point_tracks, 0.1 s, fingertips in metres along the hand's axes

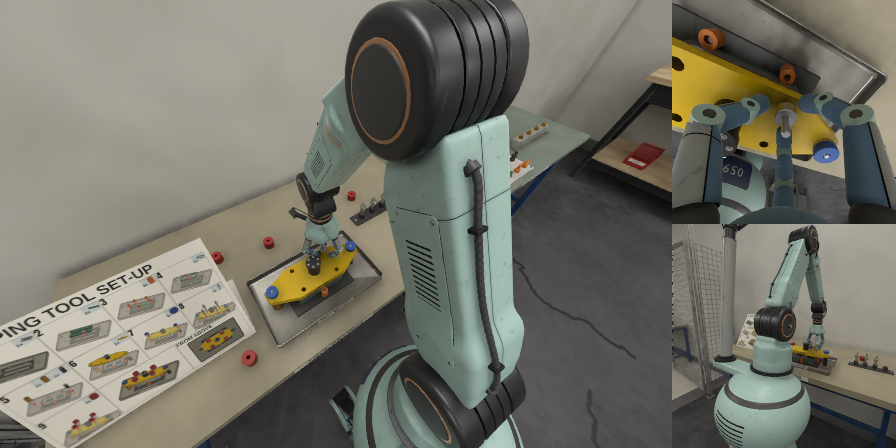R -37 77 711, 1 64 77, 86 -39 32, 34, tips 0 -25 147, 22 13 146, -22 13 147. Base. Camera 694, 0 -64 -77
0: (320.3, 223.0, 0.620)
1: (314.4, 253.2, 0.703)
2: (330.6, 245.3, 0.720)
3 thumb: (0.000, -0.025, 0.147)
4 index: (0.022, 0.013, 0.146)
5 middle: (-0.022, 0.013, 0.147)
base: (0.000, 0.000, 0.000)

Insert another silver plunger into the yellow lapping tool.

0: (320.1, 220.7, 0.613)
1: (313.8, 251.7, 0.696)
2: (330.9, 243.4, 0.714)
3 thumb: (0.000, -0.028, 0.147)
4 index: (0.024, 0.014, 0.146)
5 middle: (-0.024, 0.014, 0.147)
